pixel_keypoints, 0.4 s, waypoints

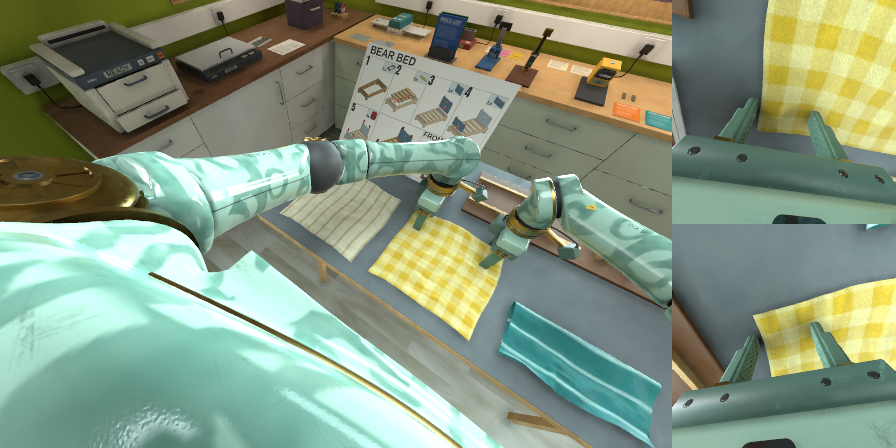R 386 72 592, 0 56 83, -61 65 -44, 65. L 242 -19 653, -1 56 83, -61 66 -45, 64. Base. Head 37 56. Camera 545, 0 -56 -83

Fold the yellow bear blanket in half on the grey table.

R682503506657526502647559508 L601445504579502508592476501 E499500
